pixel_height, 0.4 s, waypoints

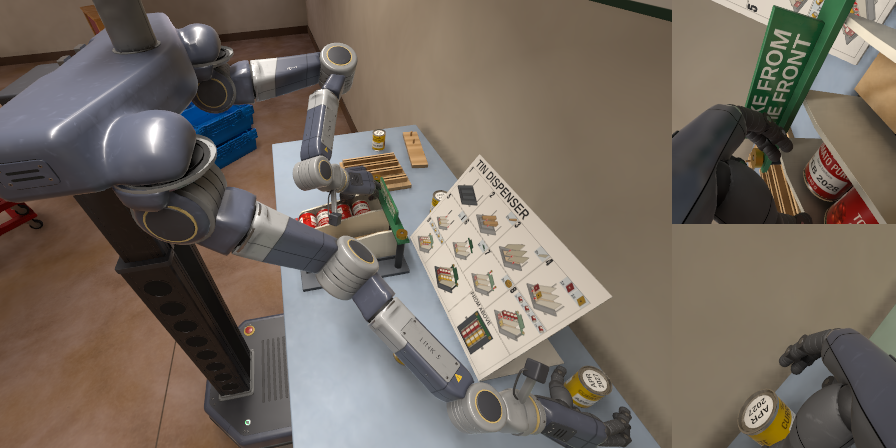R 410 632 206, 71 38 60, 64 0 -77, 81, tips 15 -1 125, 23 95 126, 7 95 125, -10 40 66, -22 39 59. L 32 583 709, -5 83 56, -98 6 -18, 57, tips 14 -9 124, 24 -81 125, 6 -81 126, -10 -43 56, -22 -42 51. Base. Camera 720, -4 69 72, 100 5 0

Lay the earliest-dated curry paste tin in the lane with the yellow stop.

R588392086500500500500t500500500i500500500m500500500l500500500 L358169181487512503499t501498500i500499500m500498500r500502508l501503507
